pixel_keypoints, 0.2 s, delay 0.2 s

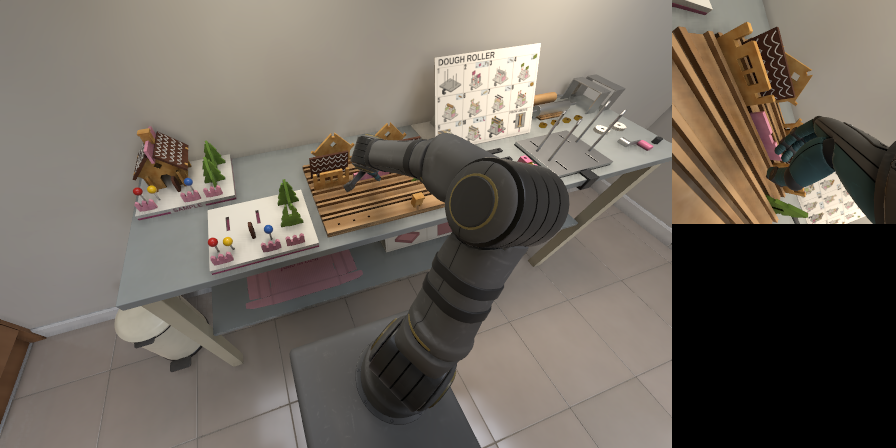R 112 -140 760, 46 41 79, -29 -77 57, 18, tips 12 24 104, 18 55 105, 4 54 105. Base. Head -18 52. Camera 1472, 0 -62 -79

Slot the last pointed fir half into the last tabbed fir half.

R550383568571418555566409548t500501500i500500500m500500500 B500500500
